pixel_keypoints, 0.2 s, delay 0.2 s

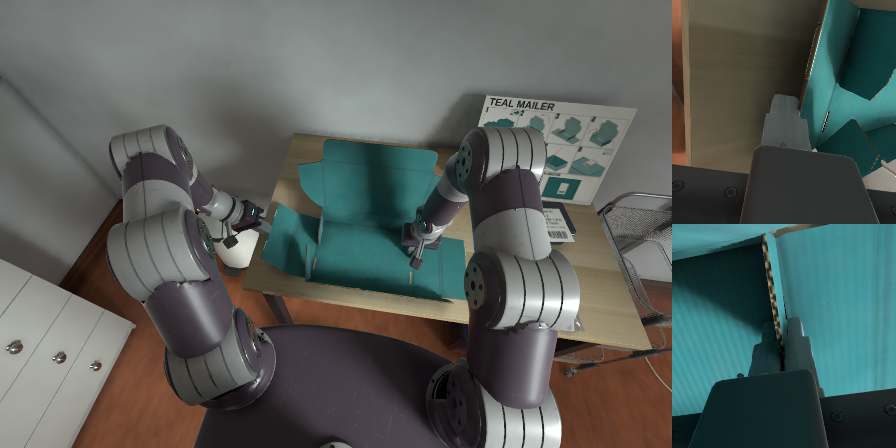R 224 70 866, 3 40 92, 99 13 -8, 8. L -189 21 863, 58 38 72, 81 -21 -54, 0. Base. Camera 1531, 0 -55 -83

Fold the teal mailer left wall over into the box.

R584513507572535505578536506 L405480483442504483437506483 B500500500
